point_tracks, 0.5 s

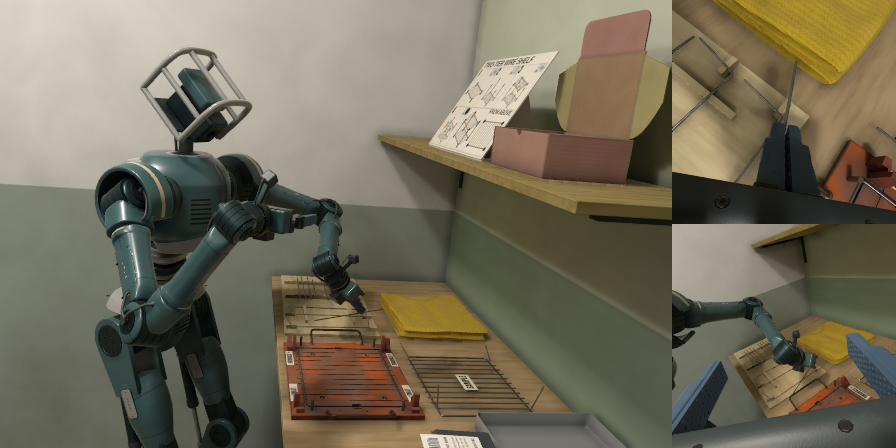R -106 -20 1219, 37 -7 92, 92 16 -36, 110. L 72 254 1688, 48 68 54, 56 23 -79, 2. Base. Camera 691, 9 -97 -21
0: (258.5, 217.4, 1.108)
1: (260.0, 209.2, 1.242)
2: (313.4, 218.7, 1.196)
10: (339.9, 282.7, 1.623)
11: (361.3, 309.1, 1.680)
12: (356.9, 306.5, 1.697)
base: (0.000, 0.000, 0.000)

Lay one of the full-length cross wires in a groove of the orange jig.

10: (331.7, 294.1, 1.525)
11: (357.8, 325.7, 1.556)
12: (355.7, 322.8, 1.575)
